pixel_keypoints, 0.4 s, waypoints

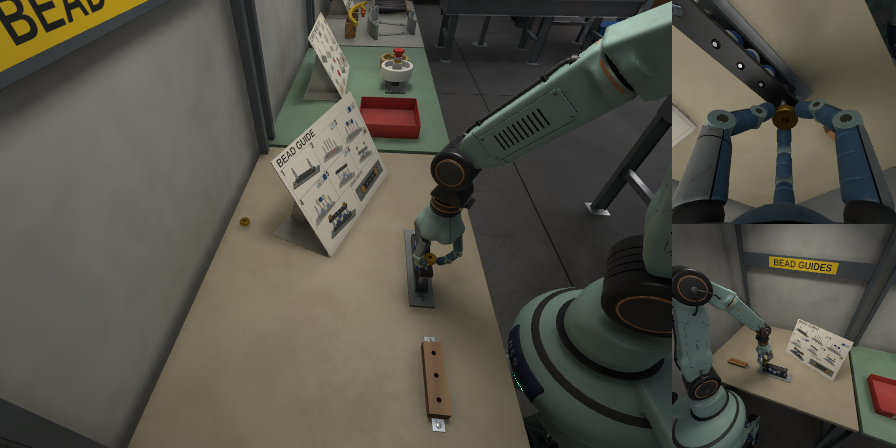R 209 73 739, 0 70 71, 16 70 -69, 25, tips 0 -20 146, 19 11 146, -17 10 146. Base. Camera 703, -1 -70 -71

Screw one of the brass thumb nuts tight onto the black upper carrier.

R604492504590541497594558511t500505498i495496498m506496497 B500500500
